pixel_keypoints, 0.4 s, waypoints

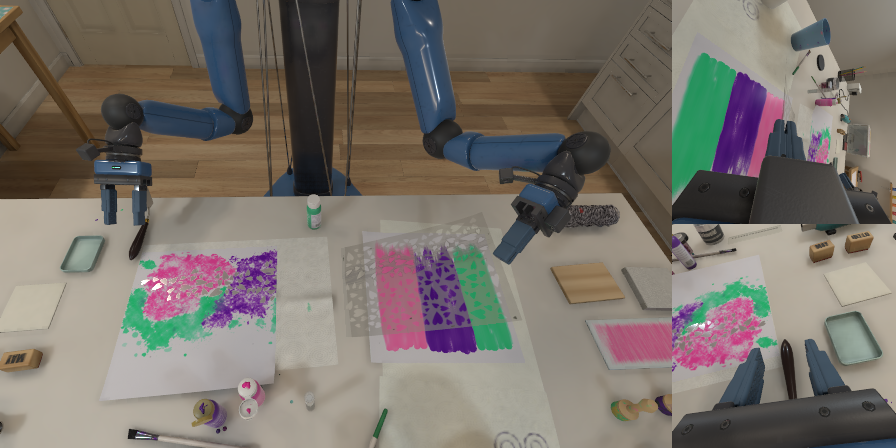R -453 -10 732, -3 100 8, -100 -3 -3, 50. L 304 54 616, -59 80 6, -63 -42 -65, 2. Camera 687, 4 -59 -81

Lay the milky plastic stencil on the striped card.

R289407500 L709496592669566592673573595
